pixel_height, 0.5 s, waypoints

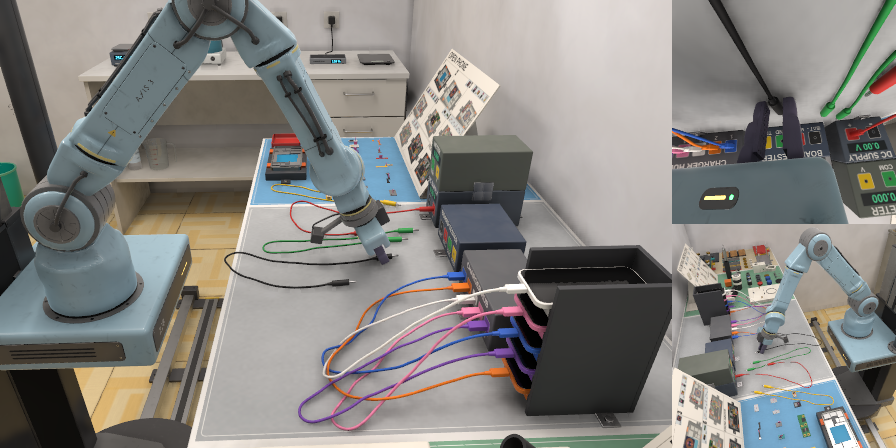R 83 517 825, 42 90 10, -22 0 98, 17. Base. Camera 532, 0 48 87, 100 0 0

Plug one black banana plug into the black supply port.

R379251014500500501483 B500500500
